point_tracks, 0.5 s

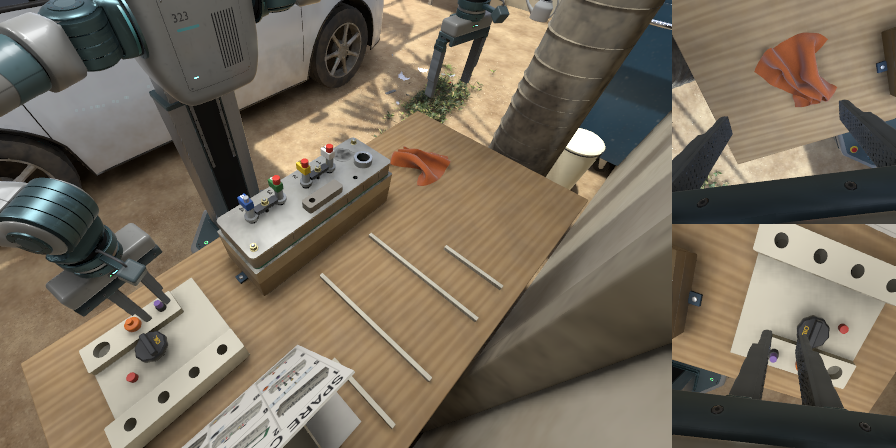R -331 147 567, -2 60 80, -57 65 -50, 29. L 308 -383 860, -1 61 79, -83 43 -35, 128. Base. Camera 1482, 1 -61 -79
0: (115.7, 273.0, 0.471)
1: (163.2, 294.1, 0.579)
2: (139.9, 315.3, 0.554)
10: (462.0, 35.9, 0.765)
11: (427.8, 91.0, 0.834)
12: (465.9, 76.1, 0.885)
base: (0.000, 0.000, 0.000)

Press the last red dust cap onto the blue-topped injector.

0: (74.2, 349.8, 0.483)
1: (127.6, 356.5, 0.592)
2: (104.3, 381.0, 0.566)
10: (462.0, 35.9, 0.765)
11: (427.7, 91.1, 0.834)
12: (465.8, 76.1, 0.885)
